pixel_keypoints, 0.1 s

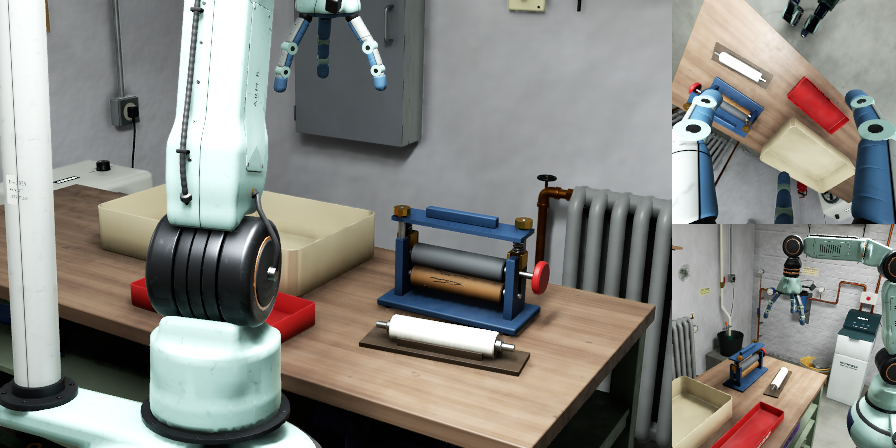R -12 -214 1367, 0 95 30, -91 -12 39, 142, tips 0 -82 147, 71 41 147, -71 41 147. Base. Camera 638, 0 -95 -30

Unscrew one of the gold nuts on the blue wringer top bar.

R491156500 B507479500
